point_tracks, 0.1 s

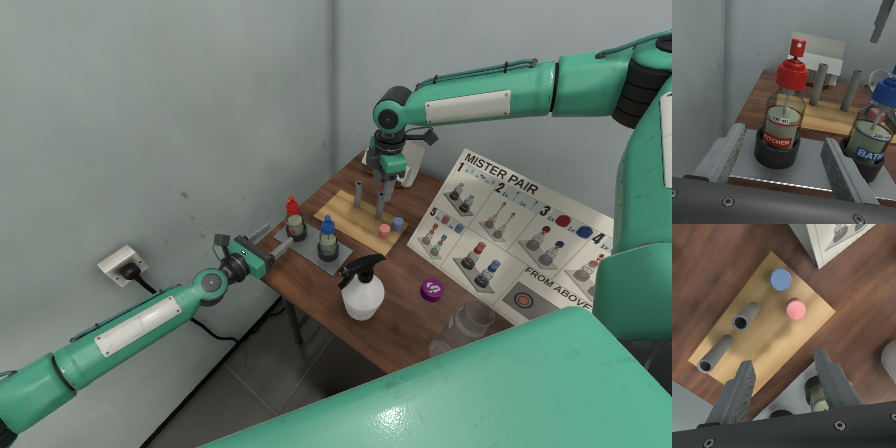R 116 -92 717, 0 65 76, 26 74 -62, 56. L -156 29 746, 58 -53 62, 81 45 -38, 73. Base. Head -18 49. Camera 668, 0 -65 -76
0: (387.4, 146.9, 0.625)
1: (375.5, 177.6, 0.741)
2: (386.2, 197.2, 0.693)
10: (240.4, 261.9, 0.672)
11: (289.2, 242.2, 0.728)
12: (263.6, 226.1, 0.763)
base: (0.000, 0.000, 0.000)
head: (-0.319, 0.862)

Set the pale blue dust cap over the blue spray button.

0: (408.2, 152.5, 0.641)
1: (397.7, 181.5, 0.757)
2: (400.7, 201.5, 0.708)
10: (240.4, 261.8, 0.672)
11: (289.2, 242.2, 0.728)
12: (263.6, 226.1, 0.763)
